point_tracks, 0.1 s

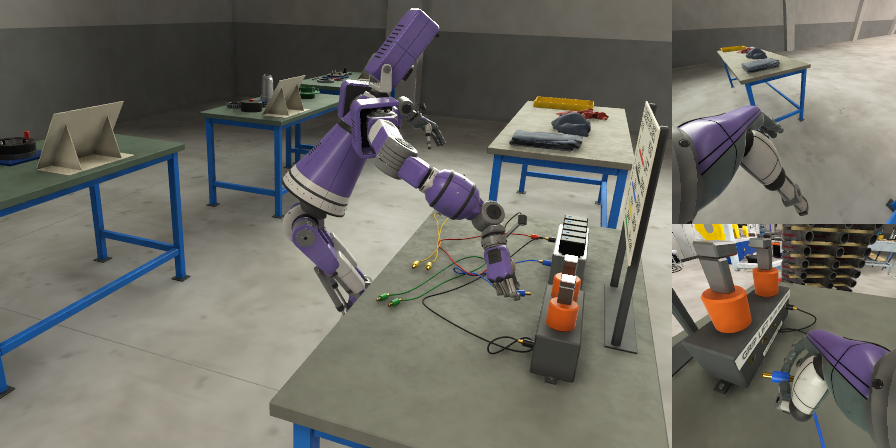R 462 187 1506, 46 86 22, -37 41 -83, 3, tips 16 34 106, 21 58 107, 7 45 63, -10 43 56. L 433 -343 2547, 37 93 2, -62 26 -74, 96, tips 15 12 123, 21 -106 124, 4 -106 125, -13 -107 122. Base. Camera 739, 3 -94 -35
0: (497.8, 256.4, 1.480)
1: (517.0, 294.1, 1.516)
2: (515.9, 298.7, 1.497)
3: (0.016, 0.034, 0.106)
4: (0.021, 0.058, 0.107)
5: (0.007, 0.045, 0.063)
6: (-0.010, 0.043, 0.056)
10: (425.3, 117.4, 2.545)
11: (428.7, 145.6, 2.504)
12: (441.9, 141.3, 2.590)
13: (0.015, 0.012, 0.123)
14: (0.021, -0.106, 0.124)
15: (0.004, -0.106, 0.125)
16: (-0.013, -0.107, 0.122)
base: (0.000, 0.000, 0.000)

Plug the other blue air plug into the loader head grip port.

0: (502.6, 262.2, 1.466)
1: (522.0, 300.8, 1.499)
2: (520.9, 304.9, 1.483)
3: (0.019, 0.050, 0.097)
4: (0.022, 0.042, 0.098)
6: (-0.010, 0.042, 0.056)
10: (425.4, 117.5, 2.545)
11: (428.8, 145.7, 2.504)
12: (442.0, 141.4, 2.590)
